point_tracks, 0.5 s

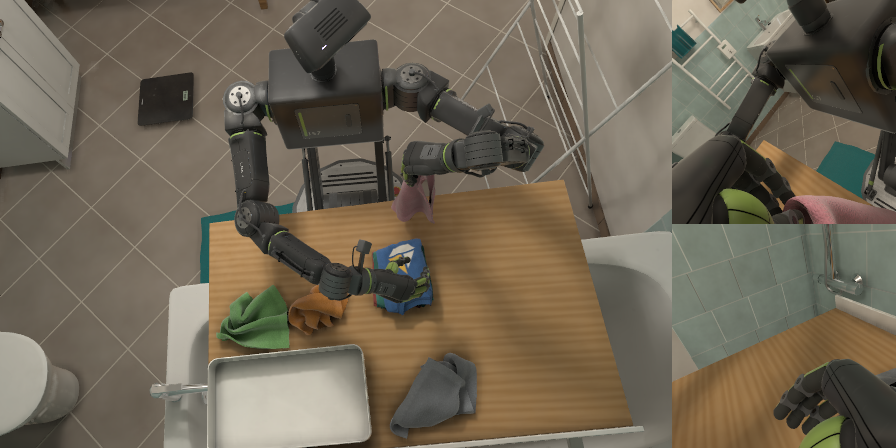R 190 102 1254, 53 -34 77, 79 53 -31, 35, tips 15 22 124, 21 71 126, 4 72 126, -13 73 122, -28 75 109. L 186 -121 1174, 2 33 94, 92 35 -14, 0, tips 18 -42 124, 19 -59 125, 2 -49 127, -13 -48 122, -27 -49 110. Base. Camera 2248, -11 -37 -92
0: (391.7, 287.4, 1.161)
1: (404.8, 259.3, 1.262)
2: (423.8, 272.0, 1.245)
3: (0.015, 0.022, 0.124)
4: (0.021, 0.071, 0.126)
5: (0.004, 0.072, 0.126)
6: (-0.013, 0.073, 0.122)
7: (-0.028, 0.075, 0.109)
10: (425.6, 143.5, 1.061)
11: (422.0, 170.4, 1.172)
12: (413.5, 167.4, 1.175)
13: (0.018, -0.042, 0.124)
14: (0.019, -0.059, 0.125)
15: (0.002, -0.049, 0.127)
16: (-0.013, -0.048, 0.122)
17: (-0.027, -0.049, 0.110)
base: (0.000, 0.000, 0.000)

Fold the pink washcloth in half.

0: (391.7, 287.4, 1.161)
1: (404.8, 259.3, 1.262)
2: (423.7, 271.9, 1.245)
3: (0.015, 0.022, 0.125)
4: (0.021, 0.071, 0.125)
5: (0.004, 0.073, 0.126)
13: (0.021, -0.076, 0.104)
14: (0.020, -0.041, 0.117)
15: (0.005, -0.036, 0.119)
